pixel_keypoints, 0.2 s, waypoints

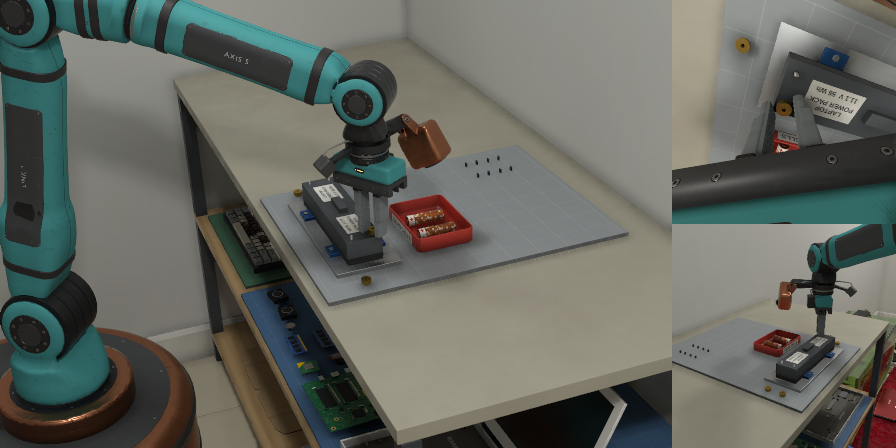R 58 3 1775, 7 89 46, -77 -25 59, 22. Camera 898, -7 -88 -46

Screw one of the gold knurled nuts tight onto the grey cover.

R531400499549502506522503494
